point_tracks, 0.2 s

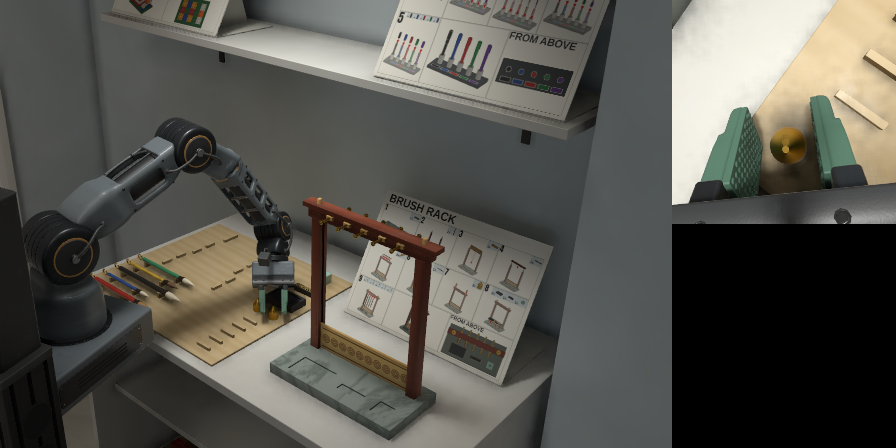R -141 190 1797, 2 97 -25, -100 1 -7, 36. Base. Camera 986, 2 -90 -43
0: (272.2, 255.3, 1.827)
1: (284.9, 307.1, 1.799)
2: (260.0, 307.5, 1.795)
base: (0.000, 0.000, 0.000)

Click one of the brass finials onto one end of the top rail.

0: (272.3, 255.3, 1.826)
1: (276.9, 307.3, 1.797)
2: (268.0, 307.4, 1.796)
